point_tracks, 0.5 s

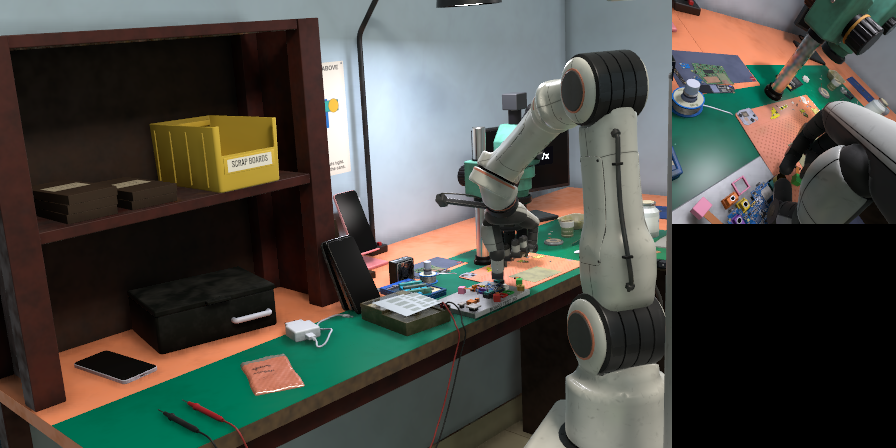R 355 113 1756, 9 96 27, 34 -29 89, 0, tips 24 52 154, 26 81 158, 9 62 99, -14 57 89, -30 57 80. Camera 560, -8 -97 -22
0: (497.8, 222.2, 1.724)
1: (499.1, 277.3, 1.747)
2: (500.6, 274.0, 1.765)
3: (0.024, 0.052, 0.154)
4: (0.026, 0.081, 0.158)
5: (0.009, 0.062, 0.099)
6: (-0.014, 0.057, 0.089)
7: (-0.030, 0.057, 0.080)

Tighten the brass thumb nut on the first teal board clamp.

0: (496.1, 223.4, 1.725)
1: (496.9, 278.4, 1.749)
2: (501.3, 275.5, 1.763)
3: (0.026, 0.066, 0.147)
4: (0.029, 0.064, 0.148)
5: (0.009, 0.062, 0.091)
6: (-0.014, 0.059, 0.081)
7: (-0.030, 0.059, 0.073)
